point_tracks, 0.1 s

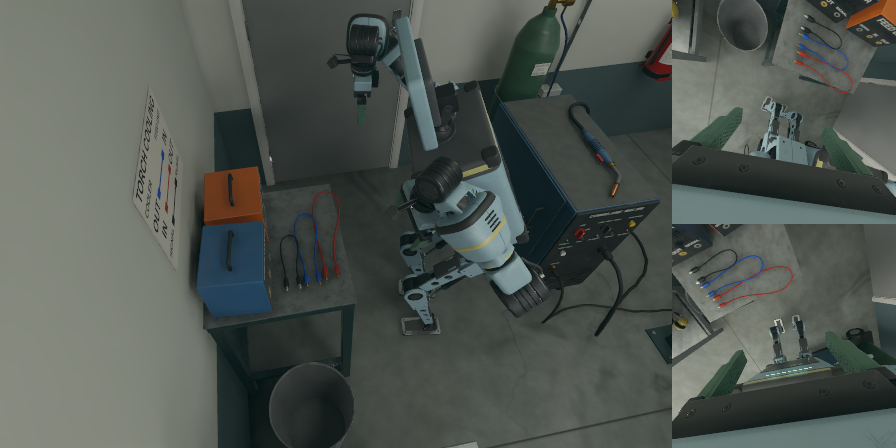R 74 -346 1219, 1 60 80, 3 -80 60, 110. L 171 0 992, -14 41 90, -27 -89 37, 110. Base. Camera 2049, -1 -60 -80
0: (361.7, 69.7, 1.123)
1: (360.0, 120.4, 1.180)
2: (359.7, 92.6, 1.258)
10: (422.7, 199.7, 0.884)
11: (397.4, 199.3, 1.016)
12: (415.2, 247.5, 0.968)
base: (0.000, 0.000, 0.000)

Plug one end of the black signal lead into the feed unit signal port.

0: (361.6, 69.9, 1.123)
1: (359.9, 120.5, 1.181)
2: (359.6, 92.7, 1.258)
10: (420.1, 216.5, 0.881)
11: (392.0, 211.0, 1.010)
12: (412.1, 260.1, 0.973)
